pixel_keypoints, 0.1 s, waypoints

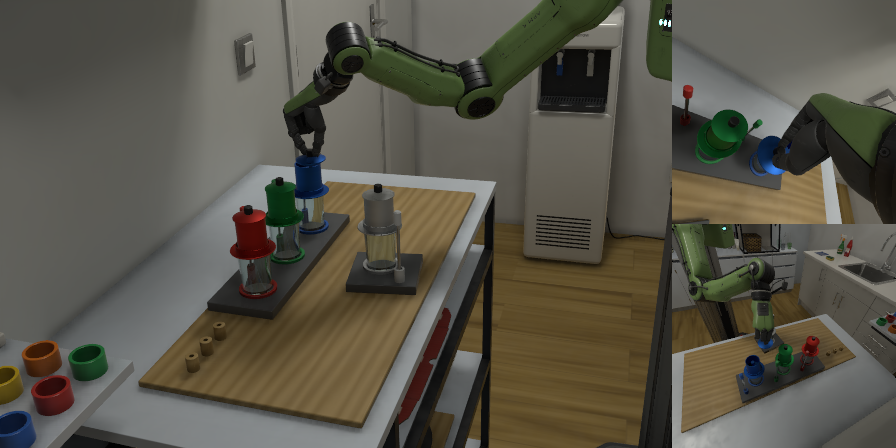R -50 -141 1451, 13 86 50, -82 -19 54, 3, tips 15 33 124, 16 58 125, 6 44 65, -10 42 58. Base. Camera 709, -6 -90 -42

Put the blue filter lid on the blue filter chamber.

R460288524474379523467376522t501507498i501494498m500500500r500499501 B500500500
